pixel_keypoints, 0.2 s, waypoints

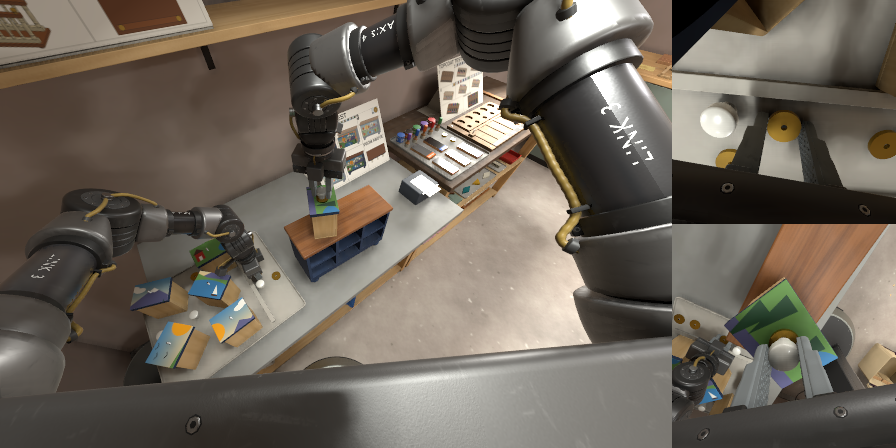R -36 -81 586, 0 59 81, 98 17 -13, 26. L -286 174 838, 0 59 81, -51 -69 51, 31. Base. Camera 795, 0 -59 -81

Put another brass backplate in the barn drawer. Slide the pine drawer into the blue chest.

R482392501481451499489453503 L410546500419567491422574509 B500500500
